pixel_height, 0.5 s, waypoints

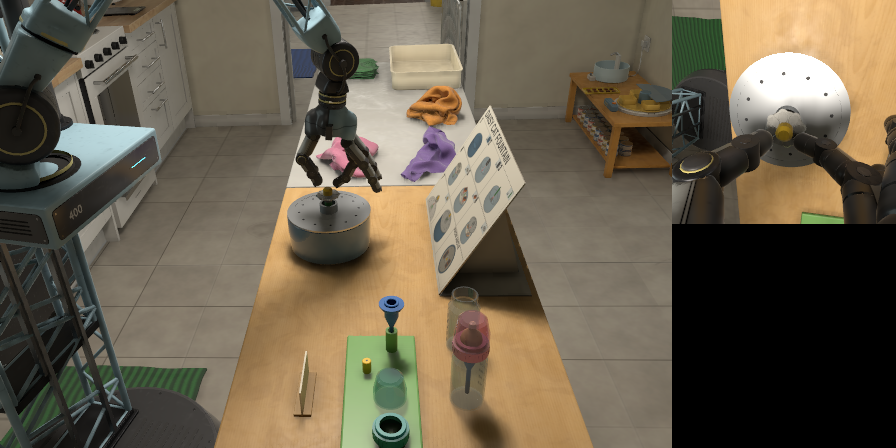R -48 625 1261, -10 99 0, 99 10 -7, 22, tips 0 -25 175, 30 111 167, 0 21 176, -30 111 167. Base. Camera 804, -2 51 86, 100 5 0

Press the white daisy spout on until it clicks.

R325147253499500490538t500482501i500512490m500520502r500514490 B500500500
